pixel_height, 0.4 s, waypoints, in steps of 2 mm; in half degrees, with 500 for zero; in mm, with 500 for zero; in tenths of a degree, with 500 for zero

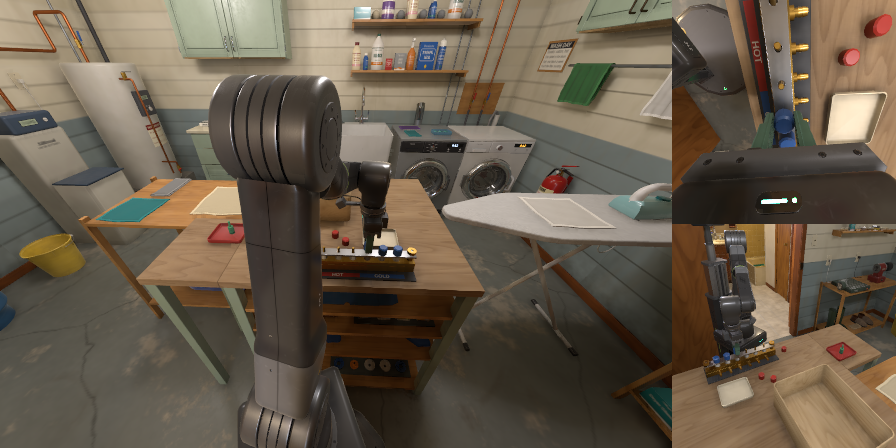R 99 454 520, 0 100 0, 5 0 100, 27. Base. Camera 1415, 0 58 81, 100 0 0

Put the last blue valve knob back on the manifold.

R367248472500500500490 B500500500
